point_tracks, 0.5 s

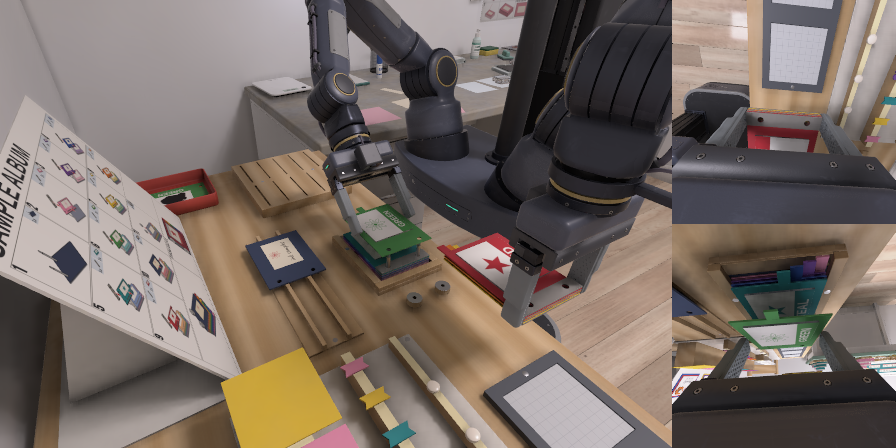R 74 -9 621, 36 92 -17, 88 -28 38, 89. L 224 76 412, 2 83 56, -88 28 -38, 90. Base. Camera 413, -2 -83 -56
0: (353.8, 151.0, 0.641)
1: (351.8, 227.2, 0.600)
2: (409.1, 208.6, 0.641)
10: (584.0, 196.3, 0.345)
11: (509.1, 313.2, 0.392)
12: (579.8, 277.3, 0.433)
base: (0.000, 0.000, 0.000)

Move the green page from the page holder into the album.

0: (353.6, 164.7, 0.655)
1: (353.0, 239.5, 0.616)
2: (406.5, 221.4, 0.655)
10: (584.0, 196.0, 0.345)
11: (511.1, 311.9, 0.393)
12: (578.0, 277.9, 0.432)
